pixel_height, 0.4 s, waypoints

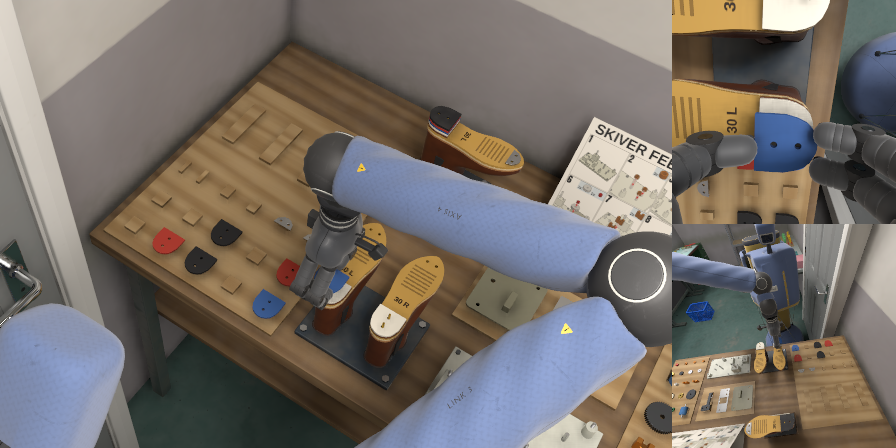R 85 1208 767, -1 100 1, -53 1 -85, 41, tips 0 -32 159, 15 32 160, -15 31 160. Base. Camera 1384, 6 81 59, 100 -8 0

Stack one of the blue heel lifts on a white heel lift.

R332280176500500499485t500508496i500493497m500493497 B500500500
